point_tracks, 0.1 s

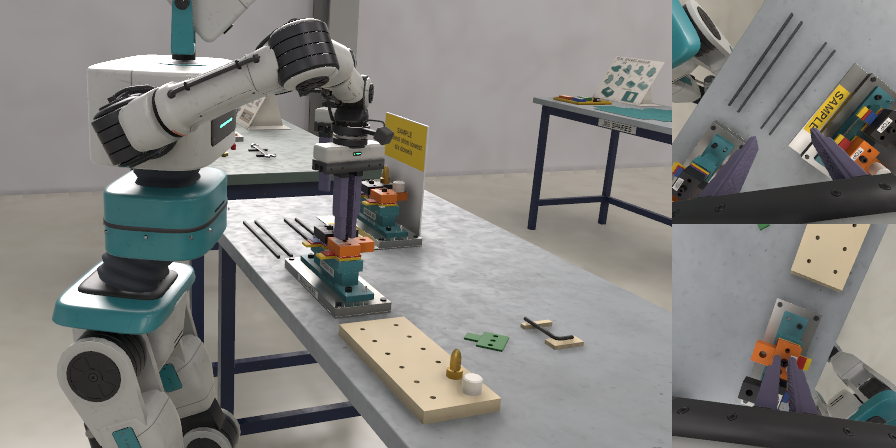R 17 14 1462, -5 96 28, -83 12 -55, 12. L -7 -95 1745, -5 96 28, 38 -24 89, 87. Base. Camera 546, 5 -96 -28
0: (347.5, 167.4, 1.429)
1: (351.0, 229.5, 1.471)
2: (336.9, 231.6, 1.454)
10: (334.5, 126.4, 1.712)
11: (341.0, 175.6, 1.793)
12: (322.6, 184.9, 1.697)
base: (0.000, 0.000, 0.000)

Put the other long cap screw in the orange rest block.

0: (348.0, 167.4, 1.429)
1: (356.9, 230.5, 1.466)
2: (332.0, 230.5, 1.458)
10: (334.7, 126.4, 1.711)
11: (341.1, 175.6, 1.793)
12: (322.8, 184.9, 1.697)
